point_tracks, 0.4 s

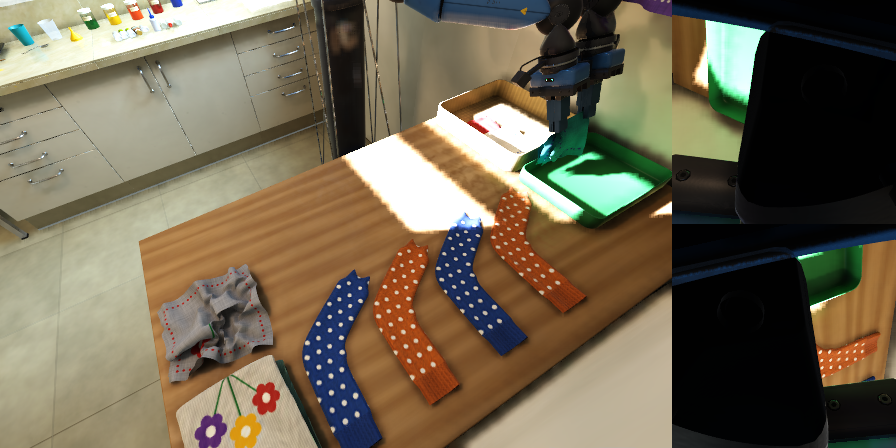R 499 -221 708, 33 82 46, 39 33 -86, 2. L 580 -260 730, 22 88 43, -39 -32 86, 2. Base. Camera 601, -8 -63 -77
0: (557.2, 68.3, 0.652)
1: (552.4, 124.2, 0.717)
2: (562.1, 124.8, 0.698)
10: (592.3, 53.5, 0.679)
11: (580.4, 110.8, 0.740)
12: (590.7, 110.9, 0.721)
base: (0.000, 0.000, 0.000)

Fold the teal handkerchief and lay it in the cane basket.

0: (552.1, 67.4, 0.660)
1: (548.6, 122.8, 0.723)
2: (557.3, 123.3, 0.706)
10: (588.0, 52.9, 0.685)
11: (577.0, 109.7, 0.745)
12: (586.1, 109.8, 0.728)
